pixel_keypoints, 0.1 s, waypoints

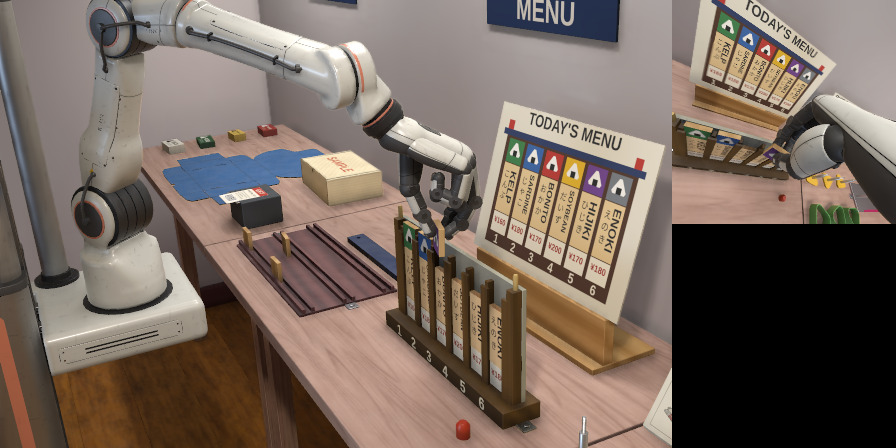R 164 2 1264, 9 93 36, 99 -12 6, 5, tips 22 52 177, 34 79 178, 9 78 178, -15 61 79, -31 59 72. Base. Camera 732, -8 -93 -36

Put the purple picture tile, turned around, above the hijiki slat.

R621405469618518469630514472t501515495i499493497m500493497r500500500l501500500
